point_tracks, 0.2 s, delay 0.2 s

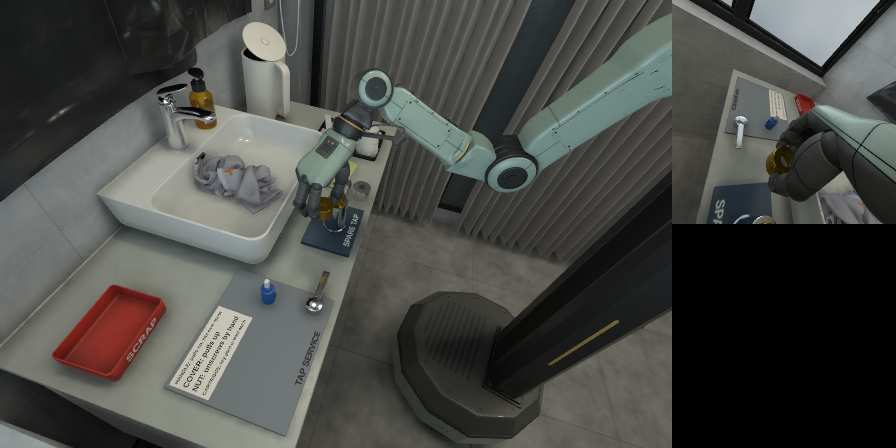R -29 -38 740, -9 67 74, -72 46 -51, 38, tips 20 27 149, 31 84 150, 8 84 149, -14 51 67. Base. Camera 684, 10 -67 -74
0: (325.8, 162.0, 0.652)
1: (331.7, 200.1, 0.755)
2: (312.1, 211.6, 0.725)
3: (0.020, 0.027, 0.149)
4: (0.031, 0.084, 0.150)
5: (0.008, 0.084, 0.149)
6: (-0.014, 0.051, 0.067)
base: (0.000, 0.000, 0.000)

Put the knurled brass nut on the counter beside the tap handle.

0: (318.6, 192.6, 0.677)
1: (324.0, 228.6, 0.773)
2: (306.7, 233.8, 0.758)
3: (0.022, 0.052, 0.142)
4: (0.029, 0.072, 0.147)
5: (0.008, 0.072, 0.145)
